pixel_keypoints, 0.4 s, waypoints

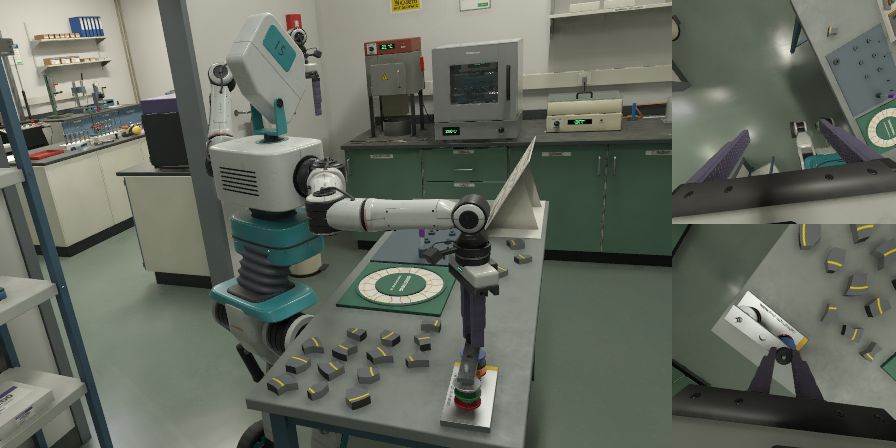R 274 224 1079, 10 94 32, -18 -30 93, 28. L -113 -411 1975, 10 94 32, 72 16 -68, 128. Base. Camera 1519, -10 -94 -32

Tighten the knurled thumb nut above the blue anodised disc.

R634584499637673502633658496
